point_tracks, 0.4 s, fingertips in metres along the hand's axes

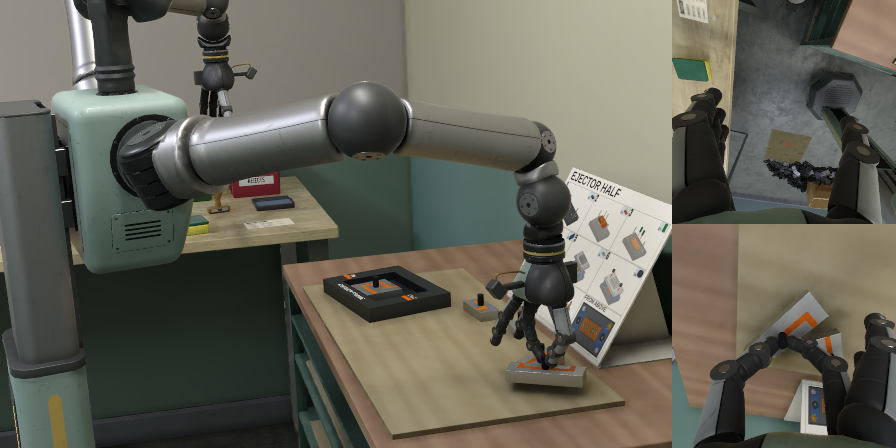R 310 192 1449, 6 97 24, -48 -18 86, 5, tips 0 -14 144, 23 89 139, 0 9 146, -23 89 139. L -265 -226 2262, 5 97 24, 38 20 -90, 126, tips 0 76 145, 23 -74 147, 0 -74 147, -23 -74 147. Base. Camera 616, -6 -97 -24
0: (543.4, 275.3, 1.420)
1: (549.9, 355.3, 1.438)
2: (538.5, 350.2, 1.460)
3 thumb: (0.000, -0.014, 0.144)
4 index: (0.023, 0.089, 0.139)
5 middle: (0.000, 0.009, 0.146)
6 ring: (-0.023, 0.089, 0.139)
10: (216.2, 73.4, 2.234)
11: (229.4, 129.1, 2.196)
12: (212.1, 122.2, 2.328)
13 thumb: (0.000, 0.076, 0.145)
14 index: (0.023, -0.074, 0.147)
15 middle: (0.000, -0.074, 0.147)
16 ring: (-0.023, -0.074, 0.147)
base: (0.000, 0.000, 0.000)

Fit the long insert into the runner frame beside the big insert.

0: (519.5, 235.2, 1.471)
1: (526.1, 312.2, 1.492)
2: (515.1, 309.8, 1.506)
3 thumb: (0.000, 0.003, 0.136)
4 index: (0.023, 0.080, 0.144)
5 middle: (0.000, -0.017, 0.132)
6 ring: (-0.023, 0.080, 0.144)
10: (216.1, 73.4, 2.234)
11: (229.4, 129.1, 2.196)
12: (212.1, 122.2, 2.328)
